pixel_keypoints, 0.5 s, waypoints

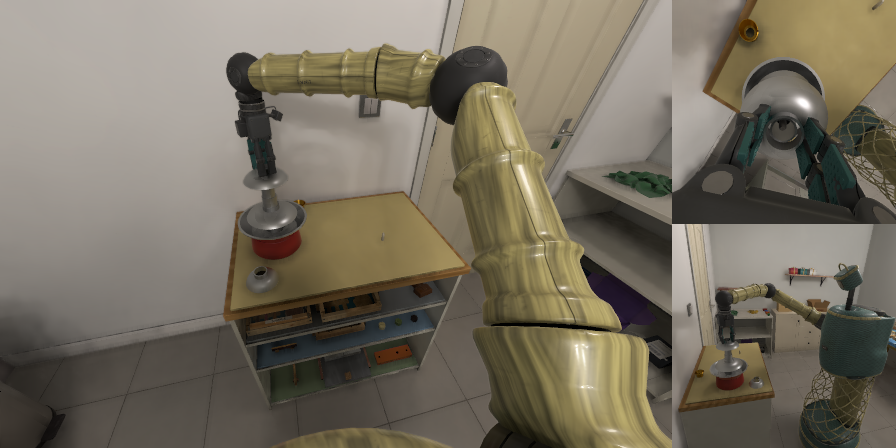R -211 -170 745, 0 79 61, 52 52 -68, 46. Base. Camera 629, 0 -79 -61

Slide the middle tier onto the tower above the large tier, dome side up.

R422371537426424528433436539 B500500500
